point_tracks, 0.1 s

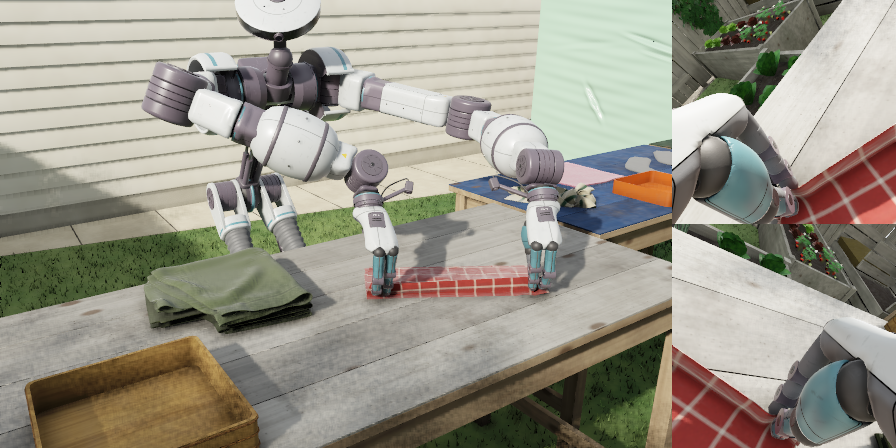R 100 132 1289, 1 94 33, 9 33 -94, 0, tips 19 49 155, 30 64 155, 6 63 156. L 430 121 1293, 2 95 33, 4 -33 94, 0, tips 20 -47 154, 29 -65 155, 7 -62 155. Base. Camera 1383, -2 -94 -33
0: (382.2, 232.0, 1.249)
1: (380.7, 282.4, 1.298)
2: (382.2, 286.4, 1.279)
3: (0.019, 0.049, 0.155)
4: (0.030, 0.064, 0.155)
5: (0.006, 0.063, 0.156)
10: (539.5, 226.5, 1.254)
11: (533.1, 277.1, 1.302)
12: (535.7, 280.9, 1.284)
13: (0.020, -0.047, 0.154)
14: (0.029, -0.065, 0.155)
15: (0.007, -0.062, 0.155)
base: (0.000, 0.000, 0.000)

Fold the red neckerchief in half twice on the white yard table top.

0: (382.3, 234.1, 1.249)
1: (380.8, 284.5, 1.298)
2: (382.3, 288.4, 1.279)
3: (0.025, 0.085, 0.139)
4: (0.029, 0.044, 0.145)
5: (0.006, 0.051, 0.149)
10: (539.6, 228.7, 1.255)
11: (533.4, 279.2, 1.303)
12: (536.0, 283.0, 1.284)
13: (0.025, -0.082, 0.140)
14: (0.029, -0.044, 0.145)
15: (0.006, -0.050, 0.149)
